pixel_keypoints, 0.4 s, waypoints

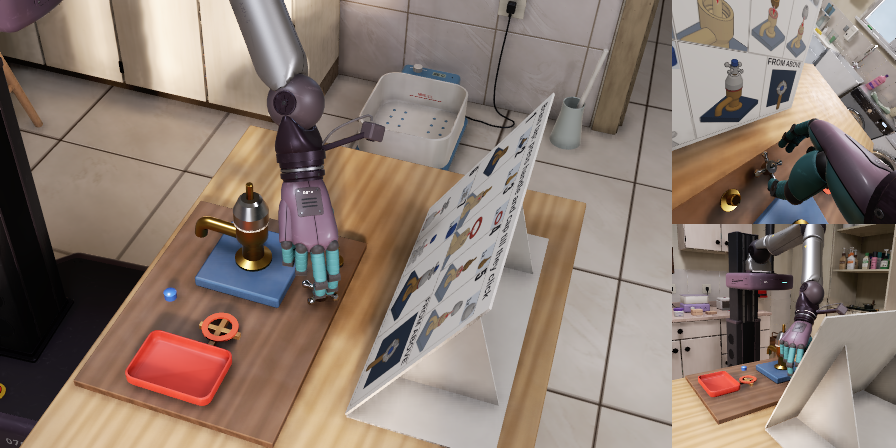R -22 66 1227, -2 74 68, 18 67 -72, 48, tips 15 15 124, 23 79 125, 7 79 125, -10 41 65, -21 39 59. Camera 946, 2 -73 -68

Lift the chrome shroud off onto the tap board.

R408309454415393462410450451t500493500i500506500m500506500r500499500l500500501
